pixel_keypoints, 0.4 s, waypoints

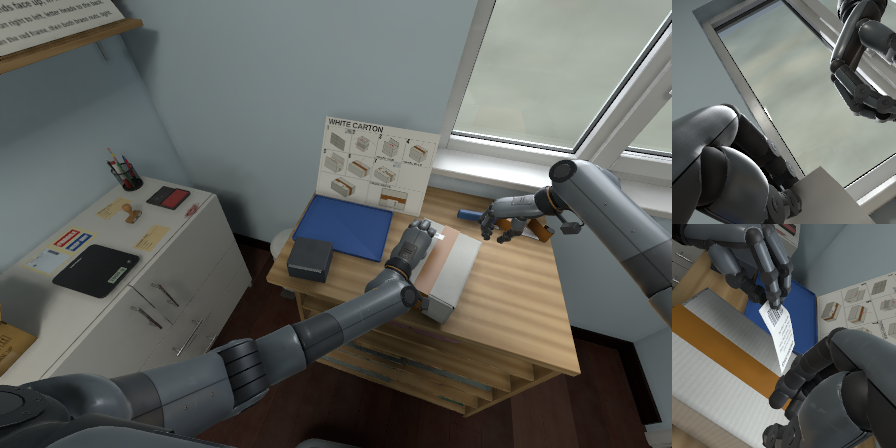R 407 31 721, 5 69 72, -82 -38 42, 13, tips 17 32 123, 25 62 125, 6 61 124, -14 62 121. L 246 25 751, 51 -27 82, -24 87 44, 0, tips 17 -40 123, 24 -52 125, 6 -52 125, -13 -47 120. Base. Camera 782, 0 -67 -74

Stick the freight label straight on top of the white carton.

R676464499662519501651514497t500500500i500500499m500500500r500500500 L578536507588519508592507504t502489496i499506498m500505498r500500501 B500500500
